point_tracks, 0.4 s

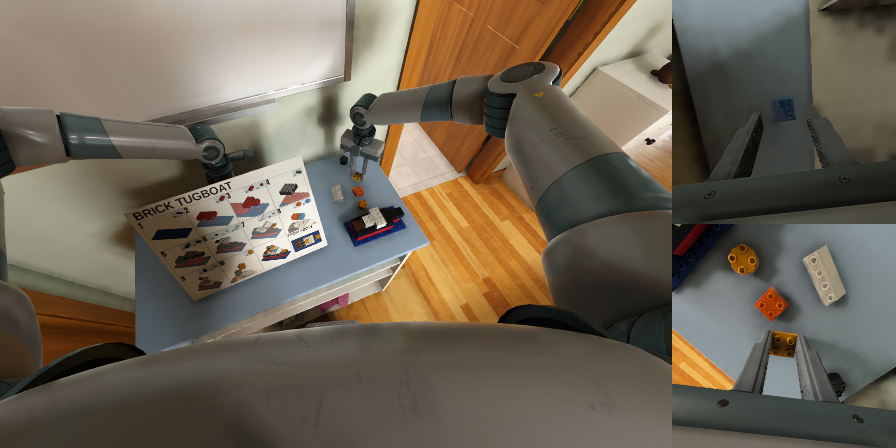R 80 -176 870, 0 48 88, -89 -41 22, 31. L -314 -65 800, -1 49 87, 47 77 -43, 56. Base. Head -5 61. Camera 719, 0 -49 -87
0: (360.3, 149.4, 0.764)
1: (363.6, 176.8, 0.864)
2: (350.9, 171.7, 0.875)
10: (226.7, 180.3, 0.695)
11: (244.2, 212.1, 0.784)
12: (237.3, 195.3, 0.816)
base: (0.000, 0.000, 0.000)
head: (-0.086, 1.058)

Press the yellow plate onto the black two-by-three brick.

0: (382.6, 158.5, 0.698)
1: (381.0, 187.9, 0.796)
2: (371.9, 180.8, 0.810)
10: (226.7, 180.3, 0.695)
11: (244.2, 212.1, 0.783)
12: (237.4, 195.3, 0.816)
